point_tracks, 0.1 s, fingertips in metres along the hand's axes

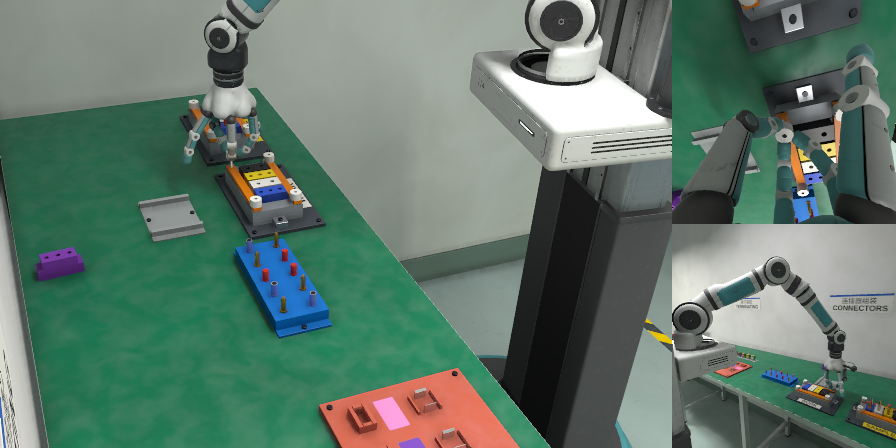R -215 -149 1727, -4 84 54, 70 40 -59, 18, tips 0 -16 145, 100 -32 140, 10 14 146, -10 14 146, -89 -29 145. Base. Camera 884, 3 -85 -53
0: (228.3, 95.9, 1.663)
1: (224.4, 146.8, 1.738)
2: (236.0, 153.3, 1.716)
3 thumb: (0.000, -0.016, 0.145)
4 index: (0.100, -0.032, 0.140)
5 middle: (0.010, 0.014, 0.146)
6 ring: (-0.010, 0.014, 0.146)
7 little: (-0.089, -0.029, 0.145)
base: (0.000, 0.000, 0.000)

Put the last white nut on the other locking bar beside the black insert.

0: (228.2, 96.9, 1.664)
1: (226.6, 149.1, 1.735)
2: (233.6, 153.0, 1.721)
3 thumb: (0.000, -0.005, 0.140)
5 middle: (0.002, 0.007, 0.141)
6 ring: (-0.002, 0.007, 0.141)
7 little: (-0.090, -0.029, 0.145)
